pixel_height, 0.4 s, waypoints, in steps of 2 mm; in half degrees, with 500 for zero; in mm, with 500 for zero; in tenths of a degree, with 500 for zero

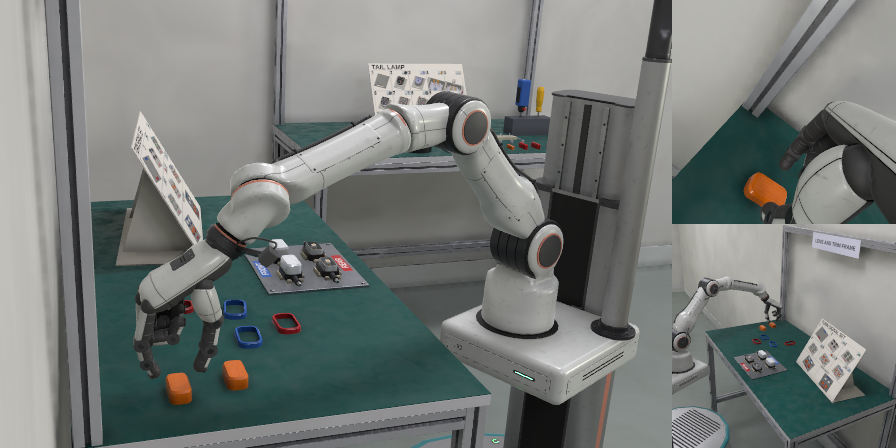R -219 605 1128, 0 100 2, -94 1 -33, 29, tips 21 31 176, 21 102 178, 9 61 105, -14 57 94, -30 55 85. Base. Camera 1459, 1 31 95, 100 -4 0

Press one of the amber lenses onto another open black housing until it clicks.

R177374417500502500500t500500500i501499500m500500500r500500500l501501499 B500500500
